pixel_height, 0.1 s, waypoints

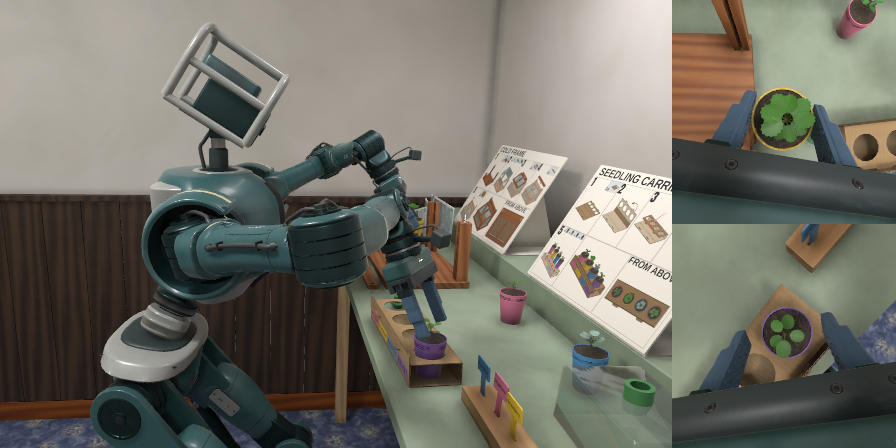R 171 361 841, 38 90 -23, -51 0 -86, 72. L 194 270 1237, 55 83 -8, -15 0 -99, 55. Base. Camera 459, 1 22 97, 100 -2 0

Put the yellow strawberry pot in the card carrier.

R433310118501500500504 L413224182500495500492 B500500500
